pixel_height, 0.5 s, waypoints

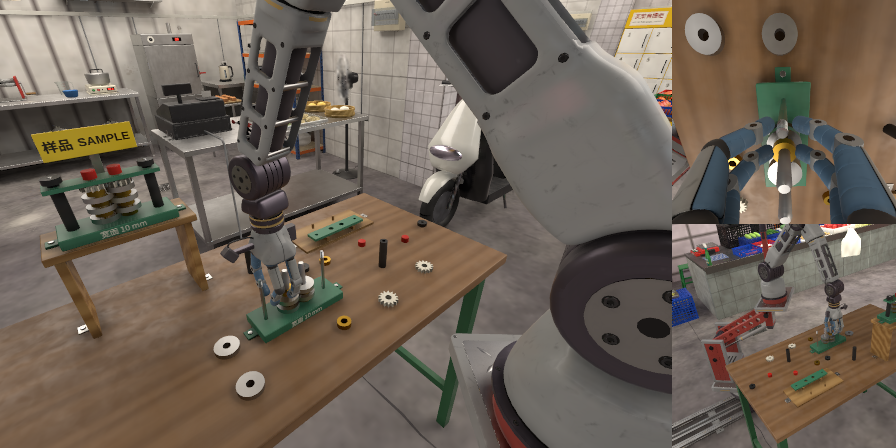R -126 440 517, 1 100 0, -64 0 77, 19, tips 19 -18 146, 18 17 147, -18 20 147, -18 -20 147. Base. Camera 516, -1 49 87, 100 2 0

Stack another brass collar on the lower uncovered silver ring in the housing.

R277292070500500500500t500500500i500500500m500480492r500521492 B500500500
